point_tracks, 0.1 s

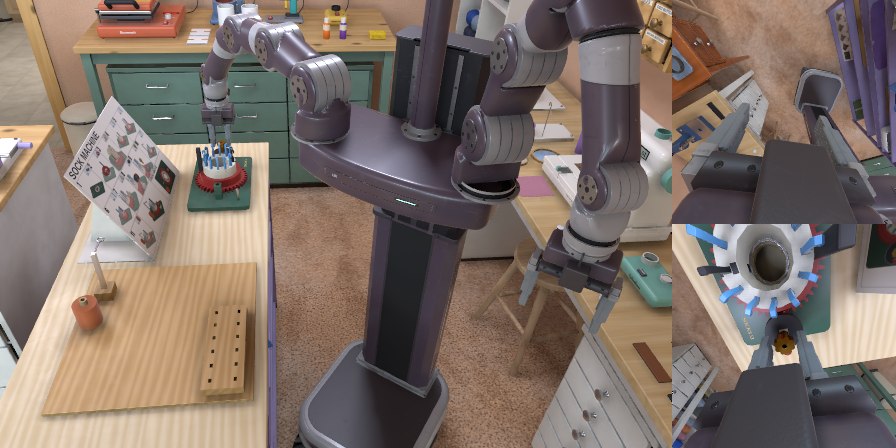R -362 -260 1644, -4 79 62, -100 2 -8, 36. L 342 129 796, -3 79 62, -85 -34 40, 94. Base. Camera 1738, 3 -79 -62
0: (216.5, 105.6, 1.570)
1: (229.3, 140.7, 1.646)
2: (211.3, 140.7, 1.642)
10: (584.2, 247.7, 0.722)
11: (521.9, 292.2, 0.819)
12: (598.1, 322.8, 0.773)
base: (0.000, 0.000, 0.000)

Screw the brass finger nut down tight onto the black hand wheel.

0: (216.5, 105.6, 1.570)
1: (229.3, 140.7, 1.647)
2: (211.3, 140.8, 1.641)
10: (584.4, 247.9, 0.721)
11: (521.9, 292.3, 0.819)
12: (598.1, 322.9, 0.773)
